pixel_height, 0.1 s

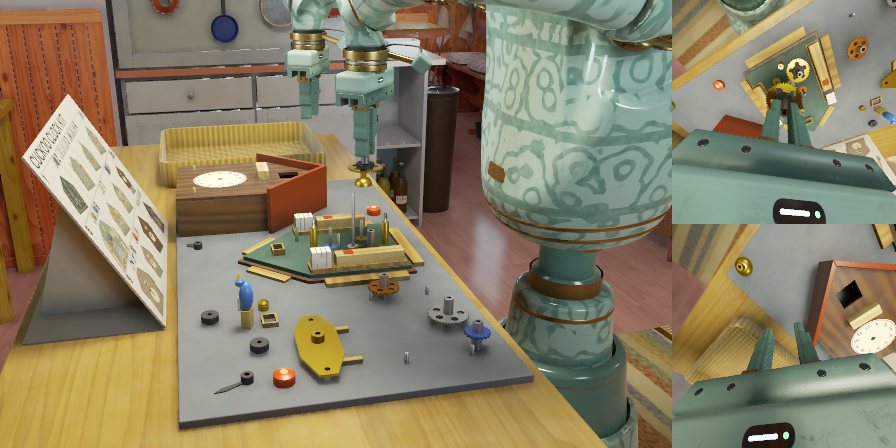R -53 299 1378, 0 100 0, -31 0 -95, 29. L 44 291 1070, 0 100 -1, -47 -1 -89, 12. Base. Camera 475, 0 36 93, 100 1 0

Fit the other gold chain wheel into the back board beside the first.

R309110177 L361168145501500500489 B500500500
